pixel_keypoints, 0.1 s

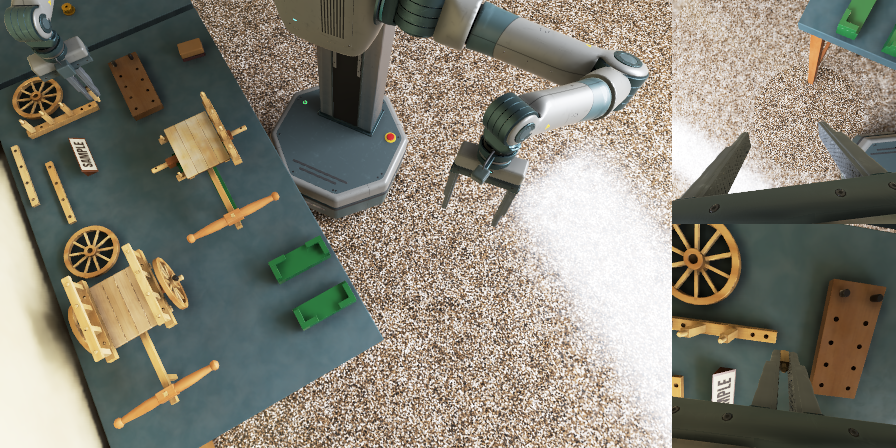R -677 -364 1230, 1 31 95, 88 -46 14, 12. L 295 -30 972, -1 58 81, -90 -35 24, 100. Base. Camera 1136, 0 -31 -95

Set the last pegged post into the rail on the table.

R219265506242309506249304505 L648424500607464500660493500 B500500500
